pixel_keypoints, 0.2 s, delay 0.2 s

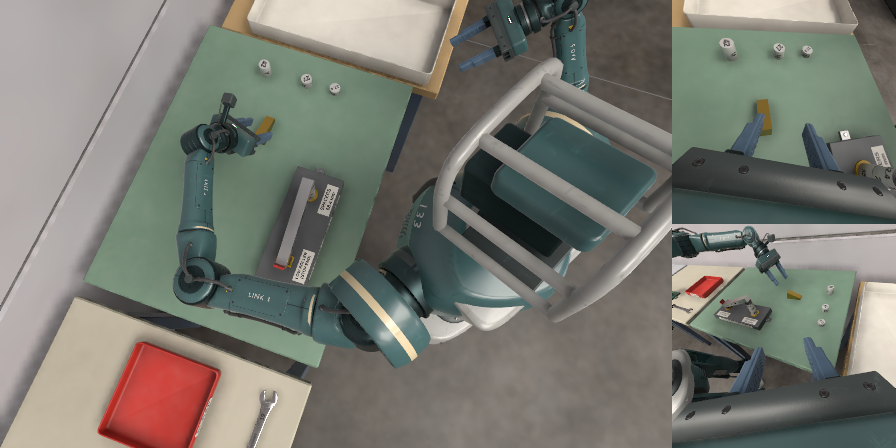R 270 -370 842, -81 30 50, -22 -95 22, 54. L -198 -241 991, 41 -34 85, 79 59 -15, 54. Base. Camera 1027, 0 -23 -97

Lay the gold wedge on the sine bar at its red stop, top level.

L399374551434360548408348543 B500500500
